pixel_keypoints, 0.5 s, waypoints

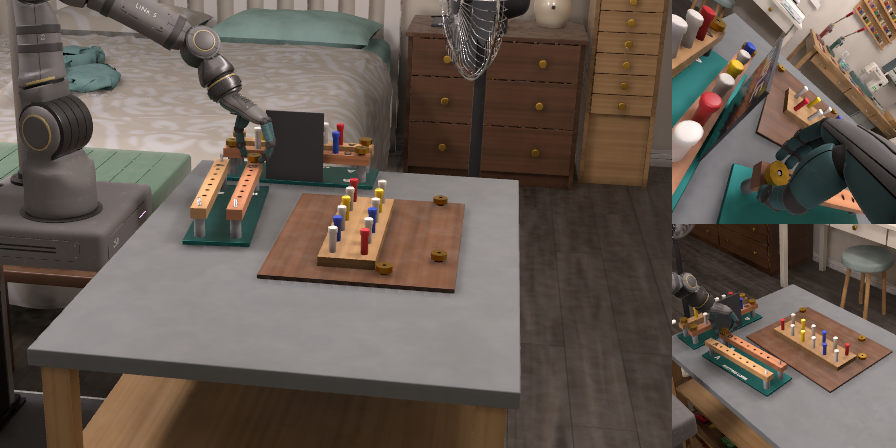R -150 -129 2055, -1 94 34, 87 18 -46, 32, tips 14 18 104, 17 62 105, 2 63 105. Base. Camera 662, 2 -94 -34

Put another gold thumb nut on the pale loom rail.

R417290498405383499431390498t499498500i501500500m502500500 B500500500
